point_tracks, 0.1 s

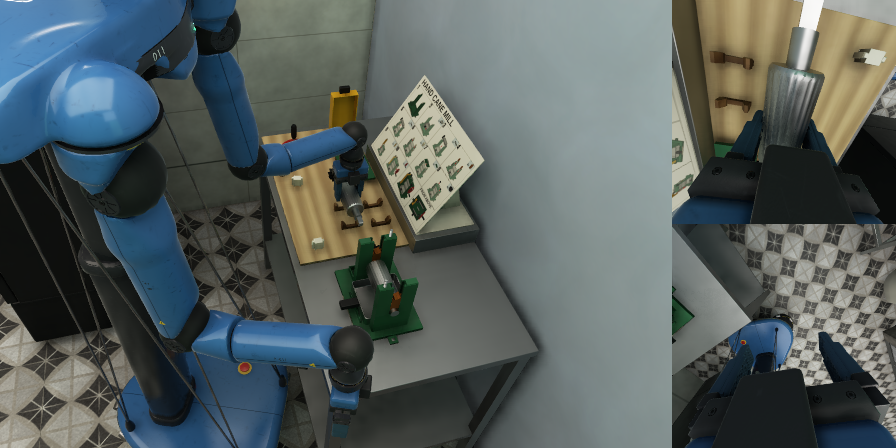R 13 360 1074, -6 68 73, -12 73 -68, 94. L 36 -91 1644, -6 68 73, -96 17 -23, 56. Base. Camera 1253, 6 -68 -73
0: (346.0, 376.7, 0.986)
1: (344.6, 378.7, 1.113)
2: (338.2, 433.8, 1.036)
10: (350.0, 162.9, 1.556)
11: (334.9, 194.9, 1.636)
12: (358.8, 191.1, 1.653)
base: (0.000, 0.000, 0.000)

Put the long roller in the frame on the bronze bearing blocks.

0: (345.9, 376.9, 0.986)
1: (344.4, 378.8, 1.113)
2: (338.1, 433.9, 1.036)
10: (350.5, 161.0, 1.552)
11: (337.1, 193.0, 1.632)
12: (357.9, 189.6, 1.647)
